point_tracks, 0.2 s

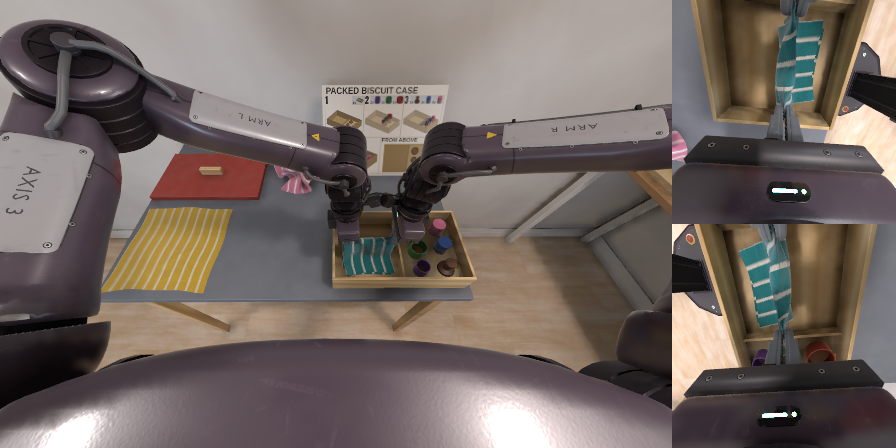R 155 39 592, -7 56 83, -1 -83 56, 3. L 33 40 592, 7 55 83, 1 83 -56, 3. Base. Head 0 56. Camera 626, 0 -55 -83
0: (409.4, 210.2, 0.493)
1: (394.2, 241.5, 0.586)
2: (392.9, 233.8, 0.599)
10: (346.3, 210.9, 0.492)
11: (347.8, 242.0, 0.585)
12: (347.4, 234.4, 0.598)
base: (0.000, 0.000, 0.000)
head: (0.001, 0.978)

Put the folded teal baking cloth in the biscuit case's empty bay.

0: (406.7, 208.9, 0.509)
1: (392.4, 239.4, 0.602)
2: (391.1, 231.9, 0.615)
10: (345.9, 209.5, 0.509)
11: (347.4, 239.9, 0.602)
12: (347.1, 232.4, 0.615)
